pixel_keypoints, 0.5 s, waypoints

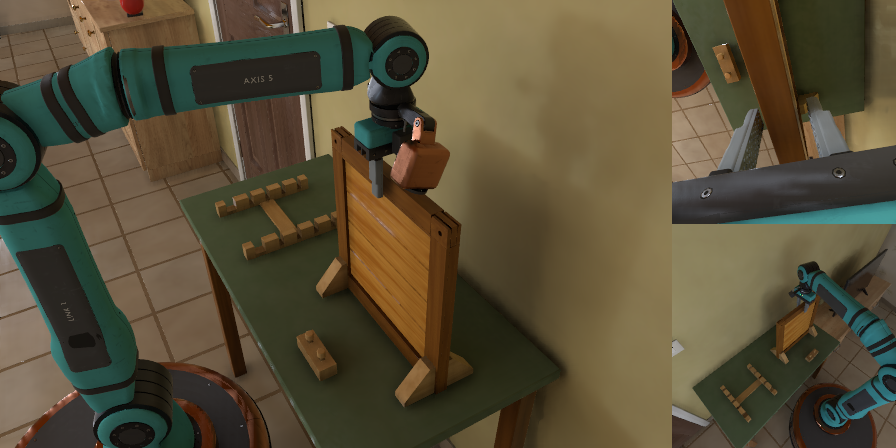R 92 -65 970, 5 80 60, 88 -32 35, 44. Base. Camera 1585, -5 -80 -60

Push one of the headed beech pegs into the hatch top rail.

R555286459
